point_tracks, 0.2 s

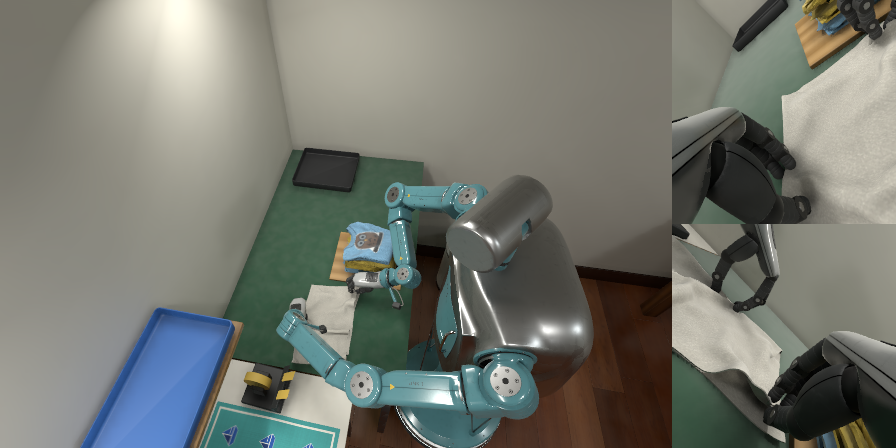R 67 234 1307, -31 48 82, -92 -36 -13, 4, tips 15 38 124, 21 57 125, 4 57 125. L -113 323 1256, 5 61 79, 13 78 -61, 30, tips 15 -24 124, 21 -69 126, 4 -69 126. Base. Camera 1195, -5 -62 -78
0: (366.8, 277.1, 1.208)
1: (357.1, 290.4, 1.308)
2: (350.9, 288.1, 1.305)
3: (0.015, 0.038, 0.124)
4: (0.021, 0.057, 0.125)
5: (0.004, 0.057, 0.125)
10: (297.2, 302.5, 1.161)
11: (302.4, 325.0, 1.241)
12: (301.3, 311.2, 1.271)
13: (0.015, -0.024, 0.124)
14: (0.021, -0.069, 0.126)
15: (0.004, -0.069, 0.126)
base: (0.000, 0.000, 0.000)

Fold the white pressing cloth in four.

0: (366.2, 276.8, 1.208)
1: (358.8, 291.0, 1.309)
2: (348.0, 287.0, 1.304)
3: (0.015, 0.027, 0.124)
4: (0.021, 0.068, 0.125)
5: (0.004, 0.067, 0.125)
10: (297.3, 302.4, 1.161)
11: (302.5, 324.9, 1.241)
12: (301.3, 311.2, 1.271)
14: (0.021, -0.068, 0.126)
